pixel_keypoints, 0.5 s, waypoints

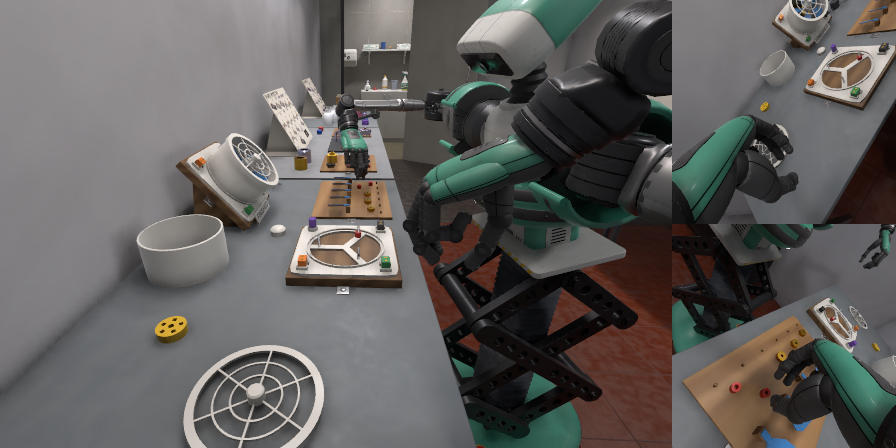R 73 -165 1090, 1 91 42, 28 40 -87, 19, tips 15 30 125, 24 64 126, 6 64 125, -10 40 66, -21 39 60. L 127 32 364, 2 90 44, 87 20 -44, 24, tips 15 -27 124, 24 -67 125, 6 -66 125, -10 -41 66, -21 -39 60. Camera 1237, -1 -90 -43

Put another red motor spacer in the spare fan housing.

R522381513520433517525440510t500499500i500500500m500500500r500501499l500500500 L634376499639551496594534502t500501500m500500500l500500500
